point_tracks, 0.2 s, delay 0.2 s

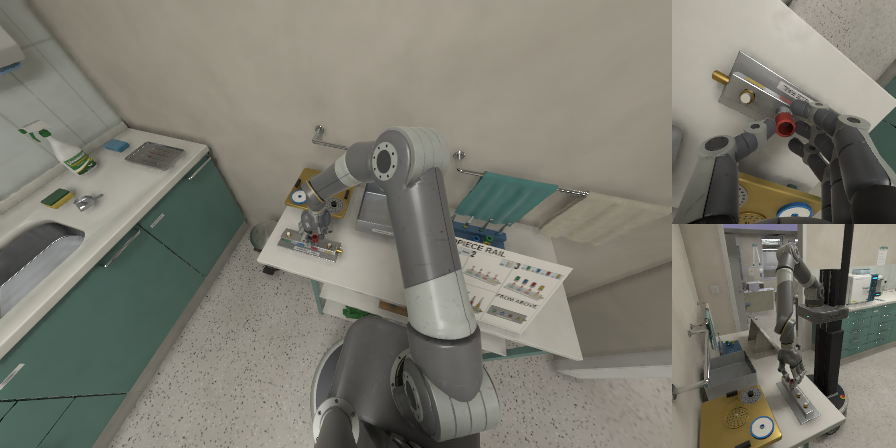R -87 52 953, -9 58 81, -98 11 -19, 23, tips 0 -22 175, 30 16 177, 0 24 178, -30 18 177. Base. Camera 903, 0 -57 -82
0: (315.0, 218.4, 0.855)
1: (319.4, 234.7, 0.957)
2: (309.4, 235.9, 0.949)
3: (0.000, -0.022, 0.175)
4: (0.030, 0.016, 0.177)
5: (0.000, 0.024, 0.178)
6: (-0.030, 0.018, 0.177)
base: (0.000, 0.000, 0.000)

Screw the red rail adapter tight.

0: (314.0, 221.1, 0.848)
1: (316.7, 238.0, 0.947)
2: (311.7, 234.2, 0.955)
3: (0.000, -0.016, 0.173)
4: (0.030, 0.015, 0.177)
5: (0.000, 0.017, 0.176)
